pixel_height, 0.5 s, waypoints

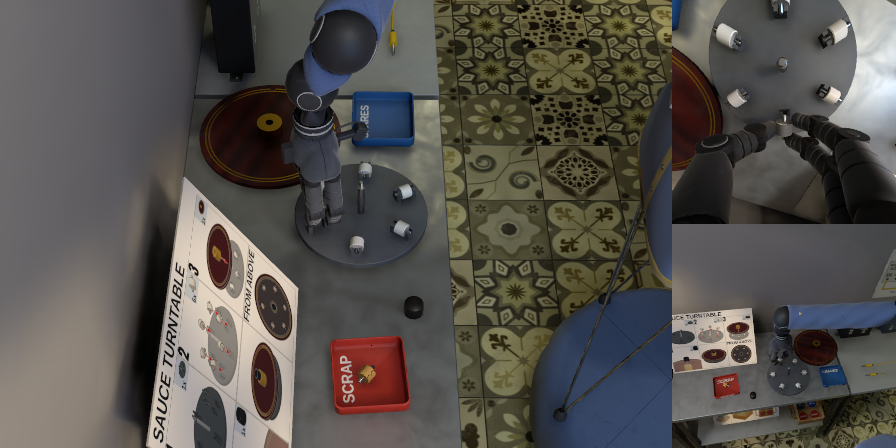R -43 1353 1169, 0 100 0, 32 0 -95, 14, tips 0 -21 177, 15 19 178, -15 12 178. Base. Camera 1422, -1 77 64, 100 1 0

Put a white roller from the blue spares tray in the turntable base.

R315214050500497500486t500506498i500495499m500496498 B500500500
